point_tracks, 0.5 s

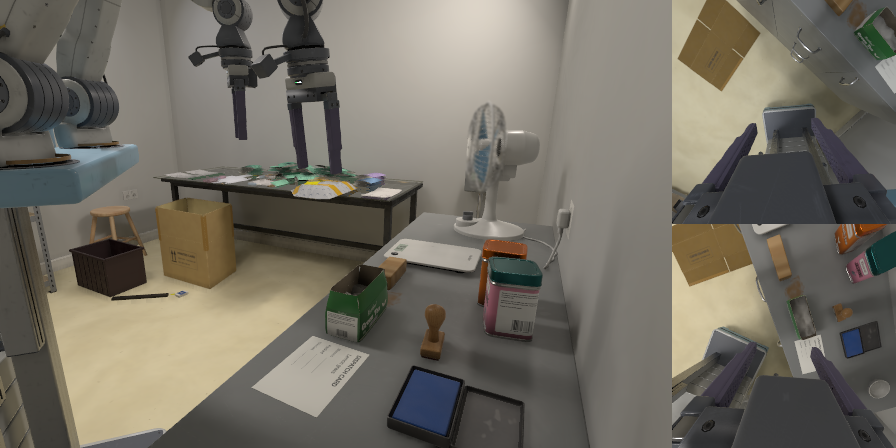R -30 -100 632, 9 94 34, 64 21 -74, 80. L -213 -203 855, 0 96 27, 32 25 -91, 80. Camera 351, 0 -96 -27
0: (309.0, 85.7, 0.592)
1: (299.9, 159.9, 0.669)
2: (336.5, 165.3, 0.595)
10: (236.2, 75.1, 0.822)
11: (241.9, 133.3, 0.809)
12: (237.9, 131.6, 0.900)

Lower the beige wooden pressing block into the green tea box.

0: (356.3, 135.5, 0.675)
1: (340.8, 195.2, 0.754)
2: (385.4, 201.8, 0.698)
10: (236.2, 75.0, 0.822)
11: (241.9, 133.2, 0.809)
12: (237.9, 131.5, 0.900)
